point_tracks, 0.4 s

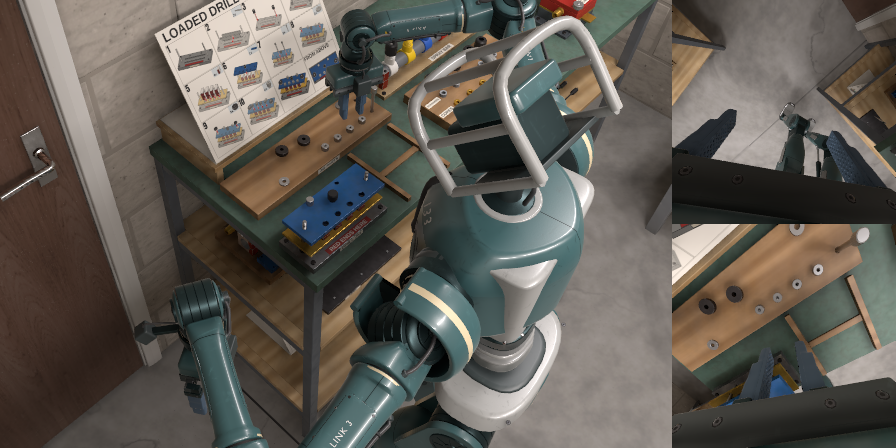R 33 -244 1614, -5 62 78, 89 -33 31, 28. L -199 237 1198, -4 61 79, 19 -77 61, 110. Base. Camera 1286, 4 -61 -79
0: (354.2, 65.0, 1.520)
1: (340.6, 112.3, 1.606)
2: (360.3, 106.1, 1.621)
10: (202.8, 334.9, 1.103)
11: (221.5, 336.7, 1.237)
12: (197.9, 409.8, 1.158)
base: (0.000, 0.000, 0.000)

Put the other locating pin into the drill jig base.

0: (370.6, 38.7, 1.574)
1: (356.7, 85.7, 1.661)
2: (375.7, 79.9, 1.676)
10: (202.7, 335.0, 1.103)
11: (221.4, 336.9, 1.237)
12: (197.7, 409.9, 1.158)
